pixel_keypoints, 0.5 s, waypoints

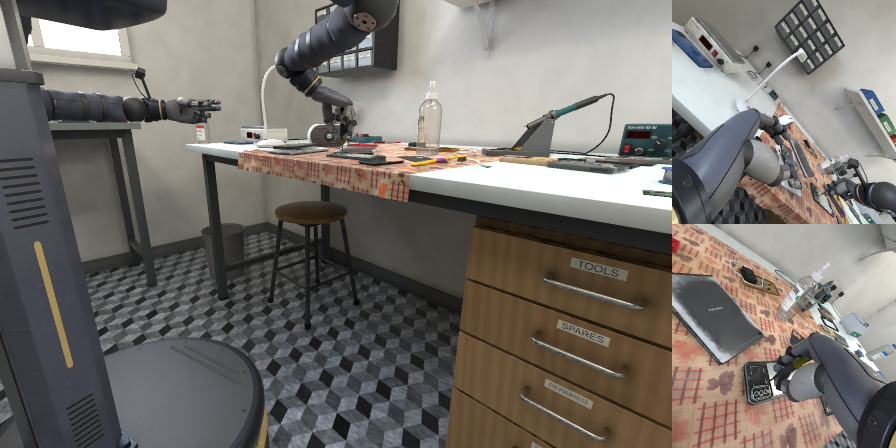R 15 -242 931, 16 93 32, 97 -20 12, 3, tips 14 37 124, 25 56 126, 6 54 125, -10 43 56, -22 41 51. L -382 -367 1049, 97 7 -23, -24 28 -93, 35, tips 15 -22 124, 24 -72 125, 6 -72 125, -10 -40 66, -22 -39 59. Base. Camera 856, 0 -96 -29

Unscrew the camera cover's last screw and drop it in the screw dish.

R498297500502367501508365500t501504499i499496499m500497499r500499502l501500502 L343322500372321504380322496t500500500i500500500m500500500r500500500l500500499 B500500500
